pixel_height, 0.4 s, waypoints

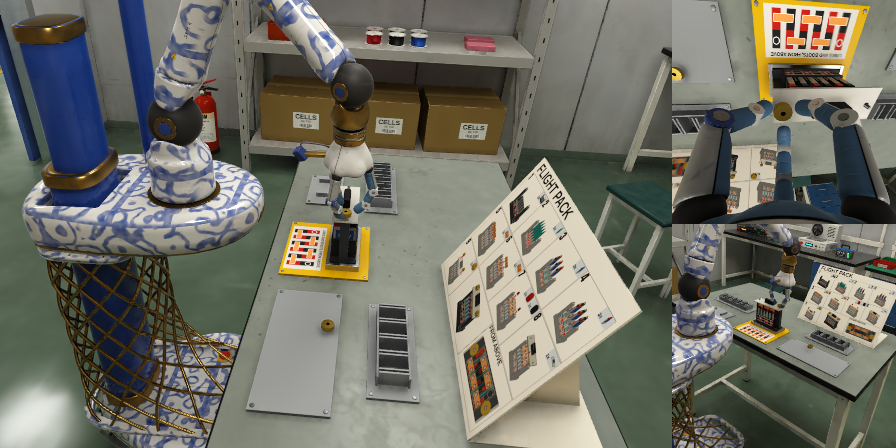R 40 509 886, 1 99 11, 54 -10 84, 31, tips 0 -23 147, 20 11 147, -20 11 146. Base. Camera 658, 2 53 85, 100 -4 0

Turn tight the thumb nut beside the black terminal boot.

R345205148499400490499t500500500i500500500m500500499 B500500500
